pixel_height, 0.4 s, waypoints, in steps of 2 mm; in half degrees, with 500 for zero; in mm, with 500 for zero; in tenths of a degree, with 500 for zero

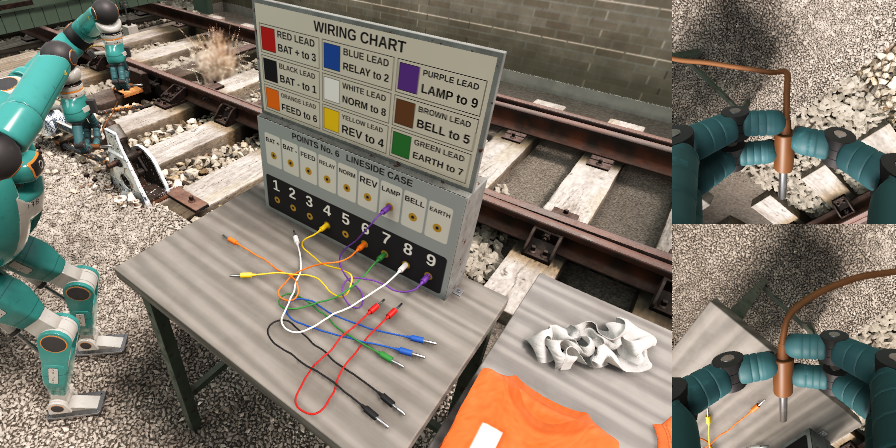R -619 590 1055, 0 100 0, -15 0 99, 5, tips 0 -12 127, 12 8 130, -12 11 131. L -681 596 1474, -1 100 0, -15 0 99, 4, tips 0 12 128, 12 -7 129, -12 -11 131. Base. Camera 1705, 1 62 79, 100 -1 0

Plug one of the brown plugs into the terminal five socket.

R090149558500500500495t500521483i500481486m500478485 L125087555500500500496t500477482i500519487m500522486 B482427572
